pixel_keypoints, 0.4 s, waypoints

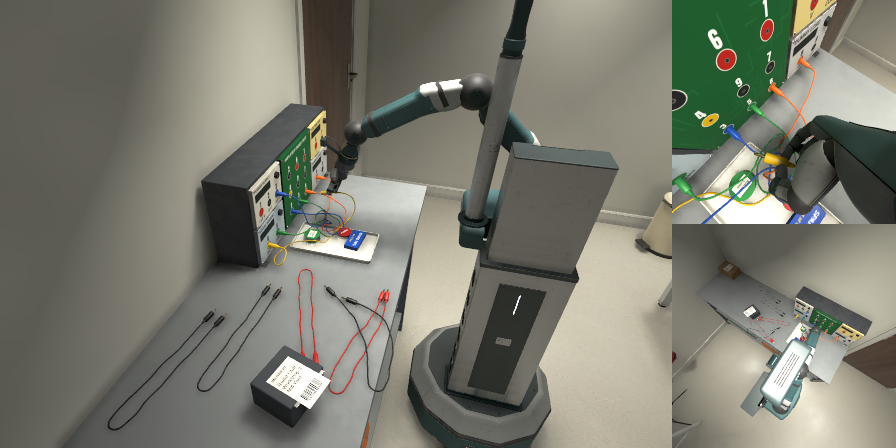R -26 -92 1387, -40 92 0, 7 3 100, 2, tips 18 35 106, 19 57 107, 7 45 63. Base. Camera 857, 0 -81 -58

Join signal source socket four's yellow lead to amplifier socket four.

R504421493478457497479459490t501504499i500496499m500499501 B500500500
